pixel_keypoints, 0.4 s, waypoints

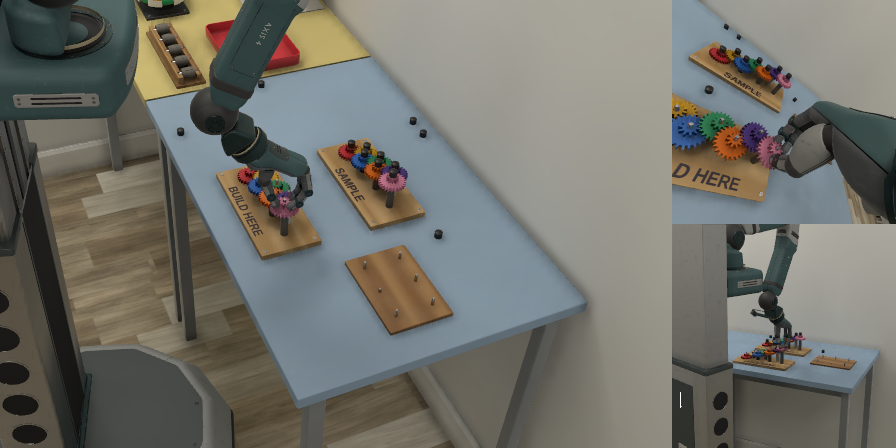R -90 -40 1529, -5 74 67, 99 -6 14, 12, tips 15 33 123, 24 63 126, 7 57 124. Base. Camera 1096, 6 -74 -67

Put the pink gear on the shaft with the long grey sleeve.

R449387503443469503454468502t502512496i499492498m500496498
